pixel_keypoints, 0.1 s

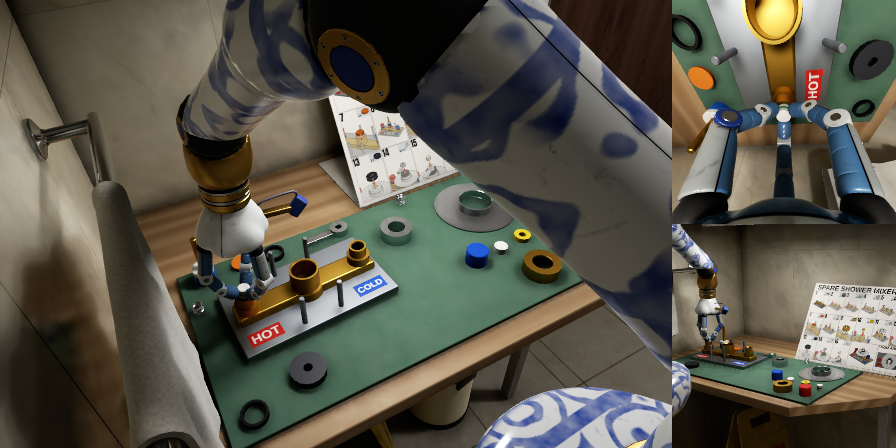R -131 89 666, 1 79 62, -10 61 -78, 13, tips 0 -15 146, 13 7 145, -12 7 146. Camera 566, -6 -77 -64

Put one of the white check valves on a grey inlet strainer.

R394491500409579503402607498t500499500i501501500m499501500
